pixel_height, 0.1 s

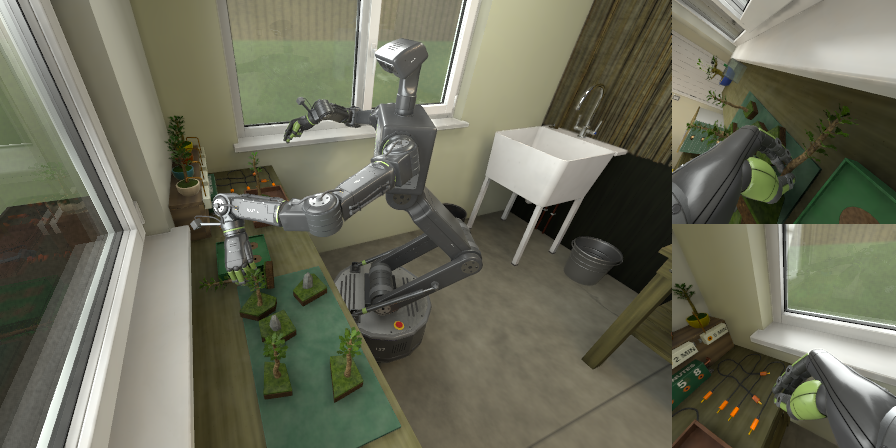R -205 491 1353, -52 80 -29, -49 0 87, 0, tips 16 43 124, 24 53 125, 6 50 125, -10 41 61, -21 40 55. L -248 656 640, 22 97 6, -14 -3 99, 6, tips 16 -37 124, 24 -58 125, 6 -58 125, -10 -40 61, -21 -40 55. Base. Camera 707, 2 58 82, 100 -3 0

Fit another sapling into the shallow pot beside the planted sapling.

R287139216t499504499i499497499m500498499r500500500l501500501 L246275060498500514494t501487496i499506498m499507497r500499497l500500499 B500500500
